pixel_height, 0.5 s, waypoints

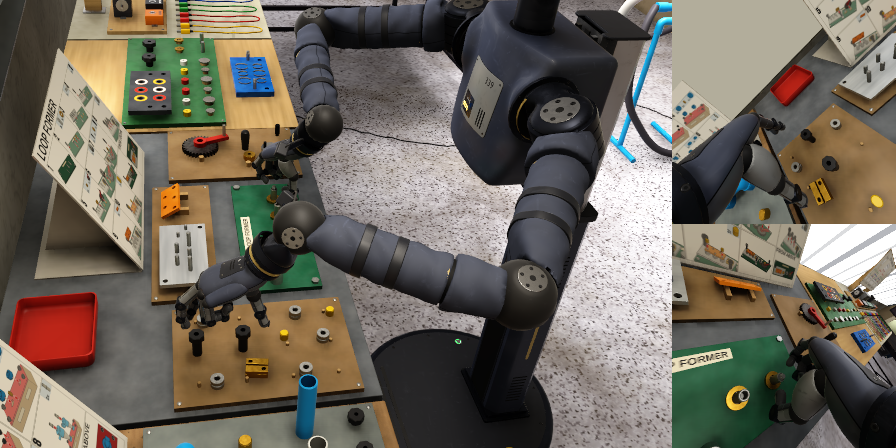R -63 860 1248, 0 100 -1, -79 0 62, 24, tips 16 20 106, 17 74 107, 6 43 74, -10 40 66, -21 39 59. L -109 778 770, 0 100 0, 100 0 3, 96, tips 15 12 123, 24 -104 125, 6 -106 125, -10 -40 66, -21 -39 60. Base. Camera 890, 5 60 80, 100 -8 0

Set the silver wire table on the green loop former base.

R259141118501476500501t500500500i500499500m500500499r500500499l500500500 L213295106499496500500t500499500i500498500m500500500l500500500 B500500500
